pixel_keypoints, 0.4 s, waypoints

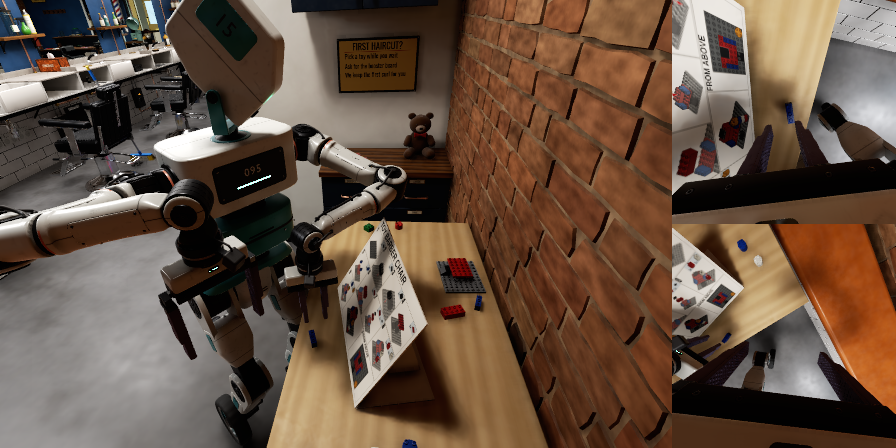R -202 191 659, 5 85 53, -72 39 -57, 128. L -57 251 987, 5 84 54, -97 16 -16, 42. Base. Camera 819, -5 -85 -53

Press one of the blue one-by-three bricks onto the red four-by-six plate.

R375578500 L470609517464659515484654514 B500500500
